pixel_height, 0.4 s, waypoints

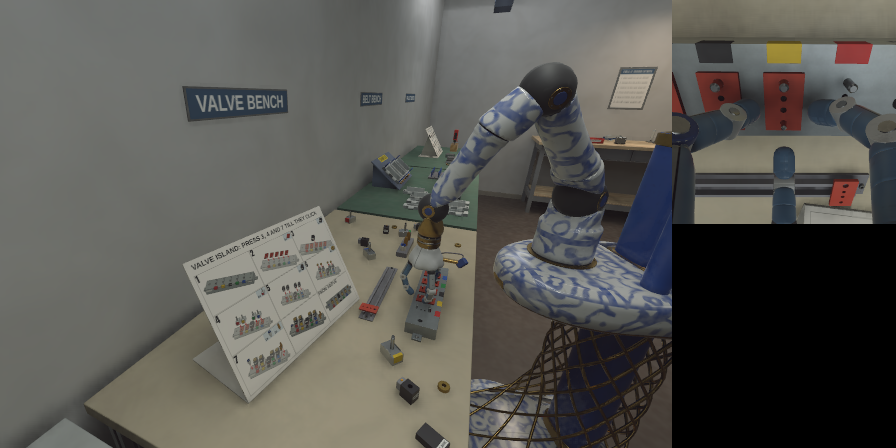R 245 511 739, 0 100 0, -80 0 -60, 41, tips 0 -29 147, 24 15 146, -24 14 146. Base. Camera 565, 0 38 92, 100 -1 0

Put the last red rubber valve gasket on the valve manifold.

R421290059500500500500t500501500i499500500m499500500
